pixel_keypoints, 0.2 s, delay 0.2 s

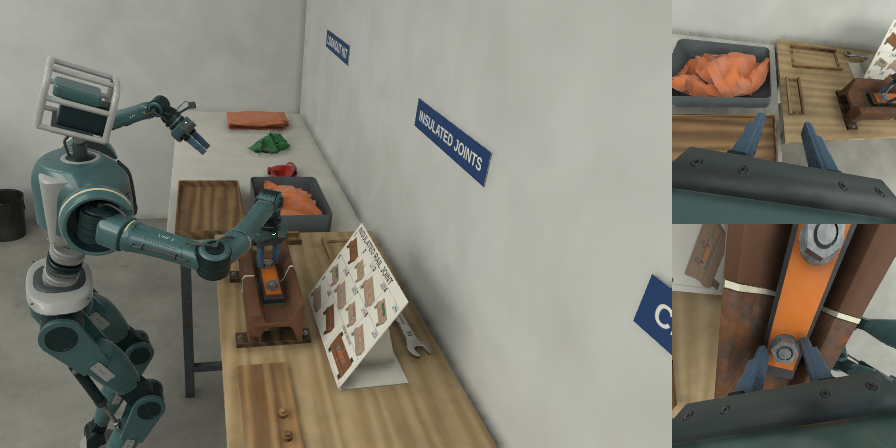R -210 116 1724, -9 89 44, -74 24 -63, 44. L -475 -274 2012, 68 66 31, -1 44 -90, 50. Base. Camera 1018, 9 -89 -45

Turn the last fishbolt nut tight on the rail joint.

R433500498441547499422557496 L343350500 B500500500
